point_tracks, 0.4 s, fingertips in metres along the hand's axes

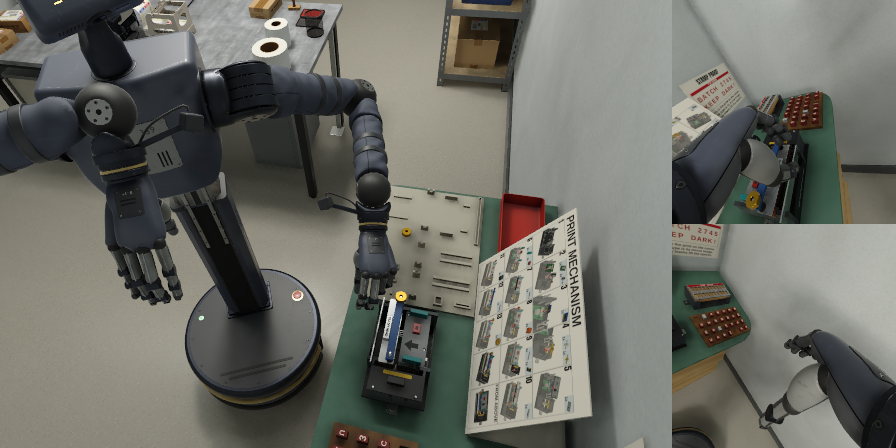R -242 53 675, 8 61 79, 22 76 -61, 96, tips 15 -12 123, 21 106 124, 4 106 125, -13 107 122, -28 104 102. L 52 150 954, -15 85 51, -18 -53 83, 33, tips 15 -23 125, 23 -71 126, 6 -71 125, -10 -40 66, -21 -39 59. Base. Camera 1020, -8 -61 -79
0: (137.5, 206.7, 0.580)
1: (171.4, 228.6, 0.710)
2: (171.1, 292.4, 0.639)
3 thumb: (0.015, -0.012, 0.123)
4 index: (0.021, 0.106, 0.124)
5 middle: (0.004, 0.106, 0.125)
6 ring: (-0.013, 0.107, 0.122)
7 little: (-0.028, 0.104, 0.102)
10: (370.7, 247.4, 0.893)
11: (357.2, 286.6, 0.976)
12: (362.7, 303.2, 0.932)
13 thumb: (0.015, -0.023, 0.125)
14 index: (0.023, -0.071, 0.126)
15 middle: (0.006, -0.071, 0.125)
16 ring: (-0.010, -0.040, 0.066)
17 little: (-0.021, -0.039, 0.059)
base: (0.000, 0.000, 0.000)

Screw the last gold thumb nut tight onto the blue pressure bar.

0: (137.3, 206.4, 0.580)
1: (171.3, 228.5, 0.710)
2: (171.0, 292.1, 0.639)
10: (396.3, 219.2, 0.943)
11: (386.7, 257.9, 1.030)
12: (400.0, 271.2, 0.991)
